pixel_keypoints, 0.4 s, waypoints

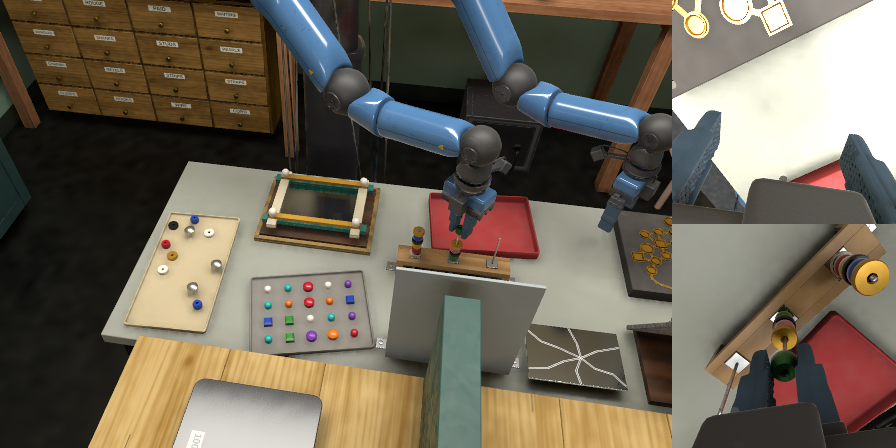R 264 8 1249, 0 68 73, -72 -51 47, 21. L 624 -24 1312, -1 68 73, -71 51 -49, 94. Base. Camera 1078, 0 -68 -73

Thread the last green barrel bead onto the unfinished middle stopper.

R630457516627523517615511513 L798422500 B500500500
